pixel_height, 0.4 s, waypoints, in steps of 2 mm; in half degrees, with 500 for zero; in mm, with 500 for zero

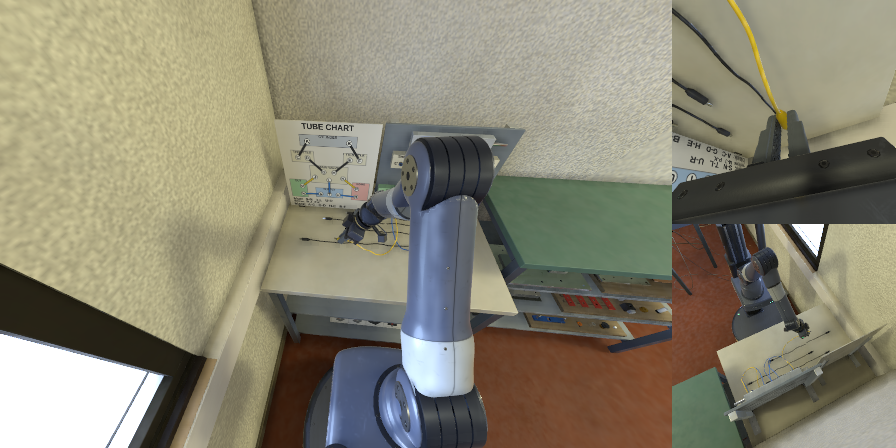R 22 642 496, -49 86 13, -26 0 -97, 11. Camera 1486, 0 75 66, 100 0 0

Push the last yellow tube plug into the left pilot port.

R372221445501556499489
